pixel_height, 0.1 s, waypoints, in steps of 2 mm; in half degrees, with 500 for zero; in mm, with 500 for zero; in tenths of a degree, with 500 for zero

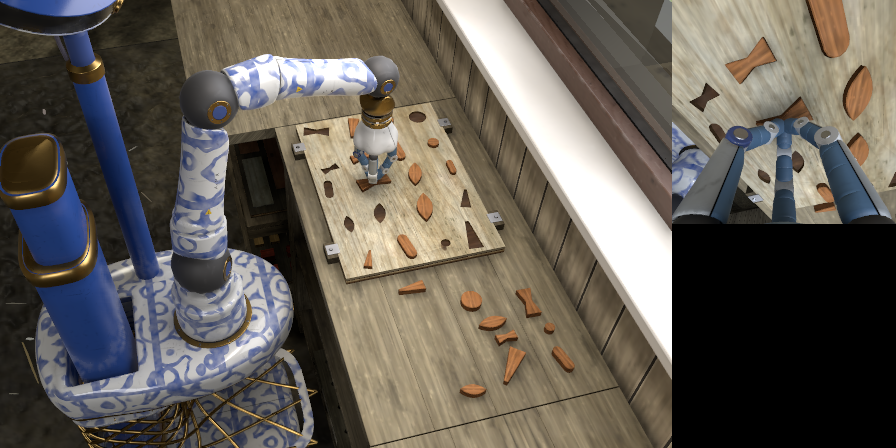R 75 1100 1112, 0 100 0, 79 0 -62, 0, tips 0 -6 146, 6 3 146, -5 3 147. Base. Camera 1943, 0 75 66, 100 0 0

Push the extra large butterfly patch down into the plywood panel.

R375174428500500500500t500493498i504502497m496502497 B500500500
